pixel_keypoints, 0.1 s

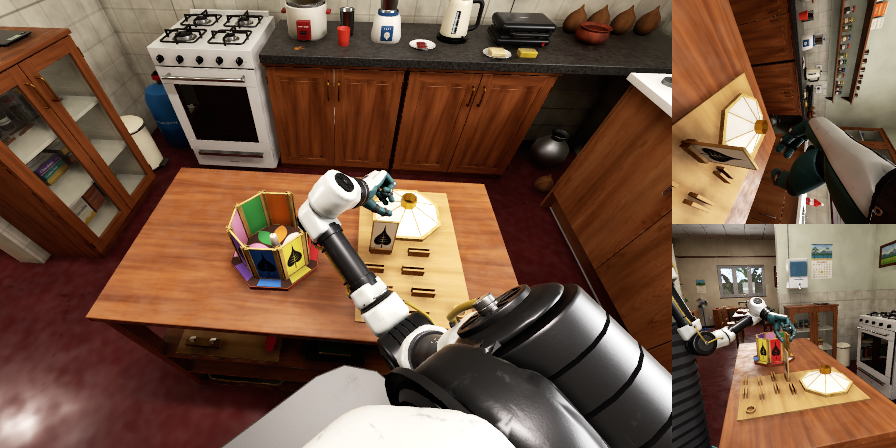R 127 -45 740, 69 46 55, 8 -81 58, 23, tips 15 27 124, 24 66 125, 6 66 125, -10 40 66, -21 39 59. Base. Head -35 50. Camera 1542, 0 -64 -77

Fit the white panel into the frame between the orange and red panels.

R522434497555484495555464495t500500500i500500500m500500500r500500500l500500500 B500500500
